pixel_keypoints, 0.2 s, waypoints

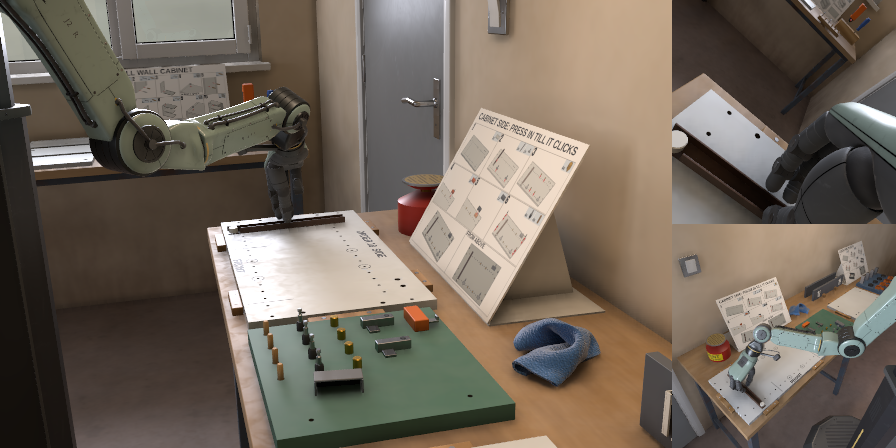R -107 -26 1601, 13 94 30, -21 -27 94, 12, tips 20 39 148, 31 70 150, 8 71 150, -13 48 80. Base. Camera 457, -4 -96 -28

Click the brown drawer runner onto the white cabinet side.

R440399500450482504448479497t500505500i499493500m500492500r500500500 B500500500
